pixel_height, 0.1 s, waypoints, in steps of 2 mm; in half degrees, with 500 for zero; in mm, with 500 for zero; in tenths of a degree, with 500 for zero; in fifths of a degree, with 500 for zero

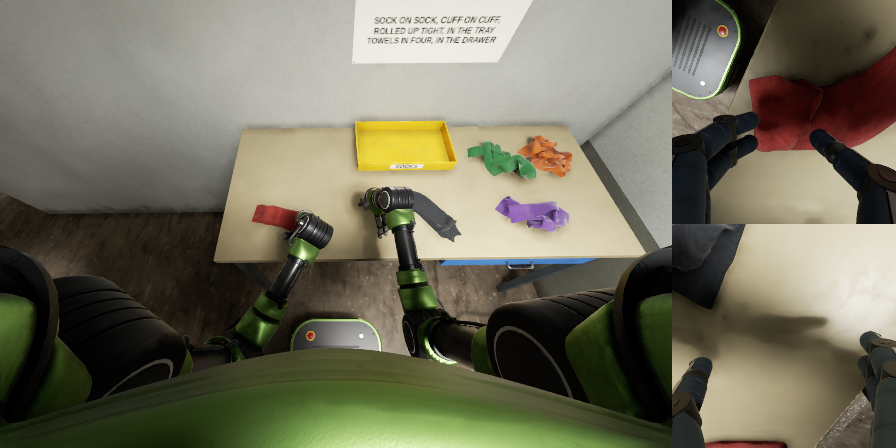R 131 797 427, 0 100 0, 51 0 -86, 126, tips 0 -75 145, 12 74 147, -12 74 147. L -92 791 347, -3 100 6, -42 -7 90, 45, tips 0 32 146, 12 -30 147, -12 -31 147. Base. Head 0 63. Camera 1674, 0 89 45, 100 0 0

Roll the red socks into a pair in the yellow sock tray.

R370217439t500500500i500500500m500500500 L310239440500500500501t500500500i500500500m500500500 B500500500 E500500
